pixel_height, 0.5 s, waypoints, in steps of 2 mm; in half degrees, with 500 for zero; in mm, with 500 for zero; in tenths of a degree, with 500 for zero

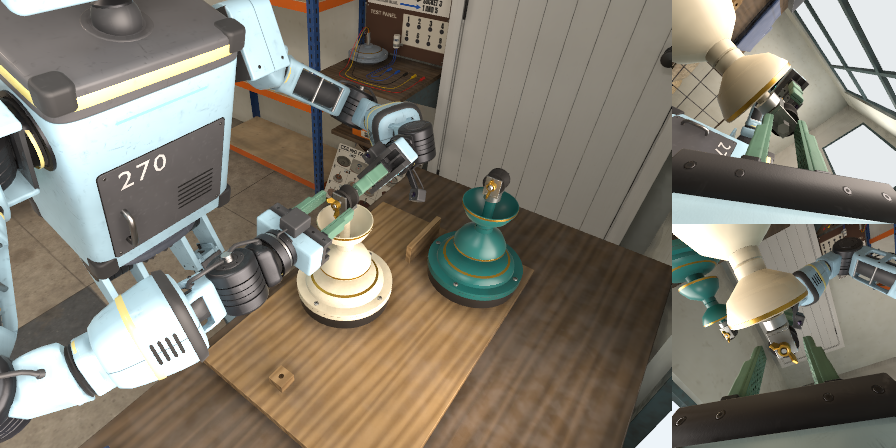R -8 452 577, 62 0 78, -77 -17 61, 48. L 32 453 624, -62 1 -79, 47 -80 -37, 28. Base. Camera 1529, 0 65 76, 100 1 0

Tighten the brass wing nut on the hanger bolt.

R332207538470500463463 L355190538530500538472 B500500500
